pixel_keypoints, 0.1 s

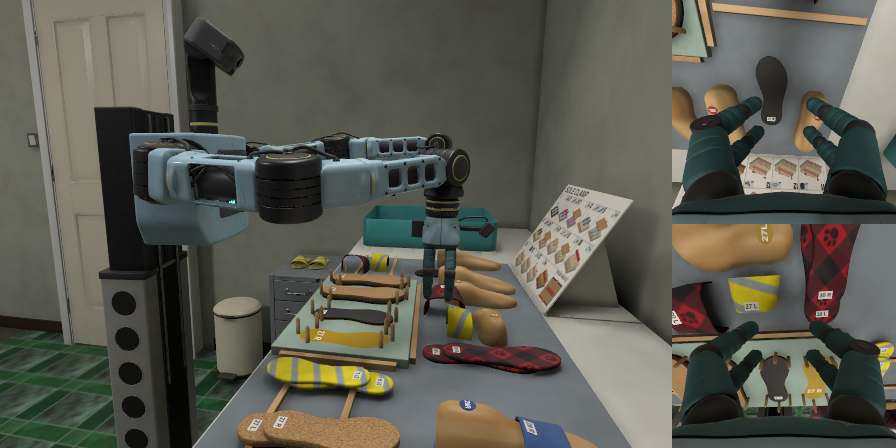R 192 116 780, -1 98 18, -26 17 -95, 52, tips 18 -34 131, 19 34 132, -19 34 131, -19 -34 131. L 290 -5 1211, 0 98 18, 16 -17 97, 45, tips 18 31 131, 19 -30 131, -19 -31 131, -19 31 131. Base. Camera 366, 0 -99 -17

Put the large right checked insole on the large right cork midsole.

R639508424634598432637621418t500500500i500500500m500500500r500500500 L600434500597493497599499504i500500500m500500500r500500500 B500500500
